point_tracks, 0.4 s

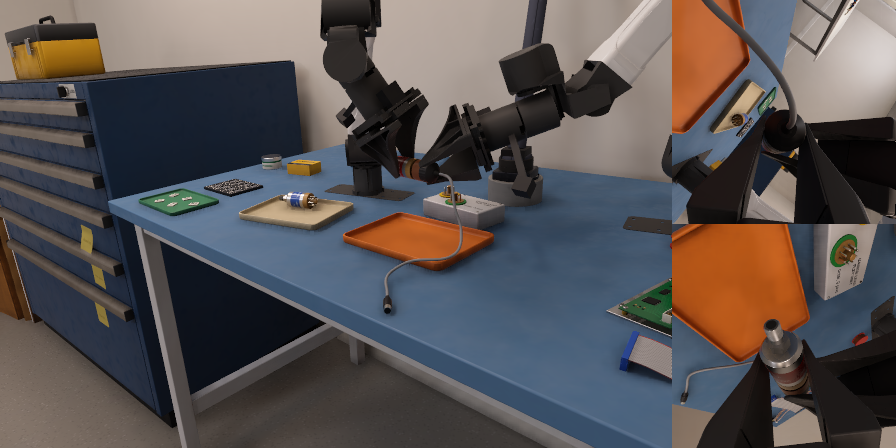R 103 -92 817, 58 80 13, 71 -58 39, 31. L 141 -79 771, -90 32 29, -43 -71 -56, 31. Camera 308, -7 -94 -33
0: (356.2, 101.9, 0.801)
1: (389.2, 173.7, 0.807)
2: (410.5, 156.3, 0.827)
10: (509.4, 140.8, 0.736)
11: (423.5, 157.1, 0.757)
12: (434.8, 183.0, 0.786)

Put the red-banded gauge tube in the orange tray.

0: (355.6, 102.5, 0.803)
1: (390.2, 172.5, 0.812)
2: (407.5, 158.5, 0.828)
10: (505.2, 141.3, 0.741)
11: (421.2, 160.3, 0.766)
12: (430.5, 181.0, 0.788)
